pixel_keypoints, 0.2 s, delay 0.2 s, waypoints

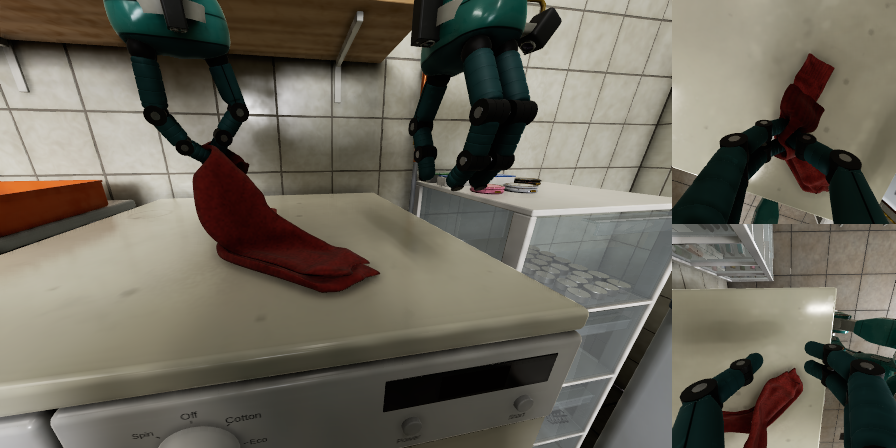R 110 -55 223, 1 95 31, 20 30 -93, 45, tips 0 -32 146, 12 31 147, -12 30 146. L -150 -86 259, -3 86 51, 85 -25 47, 0, tips 0 9 145, 12 -3 147, -12 -3 146. Base. Head -10 18. Camera 121, 0 -95 -31

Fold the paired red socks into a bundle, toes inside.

R629196501590414492631421512t500500500i500499500m500500500 L334183507379388504360391504t500474484i500524486m500519489 B500500500
